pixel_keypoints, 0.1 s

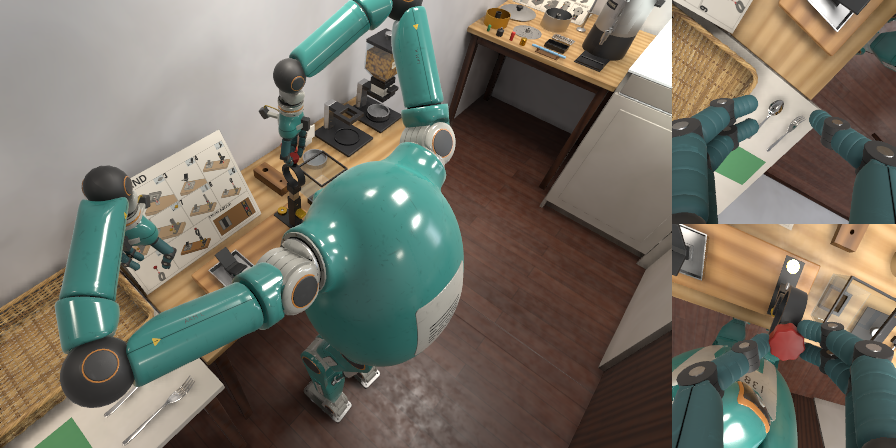R -114 -176 1075, -6 62 78, 31 -74 60, 22, tips 0 -19 145, 12 19 146, -12 20 146. L -395 81 879, -4 61 79, 99 10 -2, 44, tips 0 31 146, 12 -30 147, -12 -30 147. Base. Camera 1059, 4 -62 -79

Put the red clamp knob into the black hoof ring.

R455342500453403504459394495t500521491i500483493m500483494 L296504500329557500302552500t500500500i500500500m500500500 B500500500
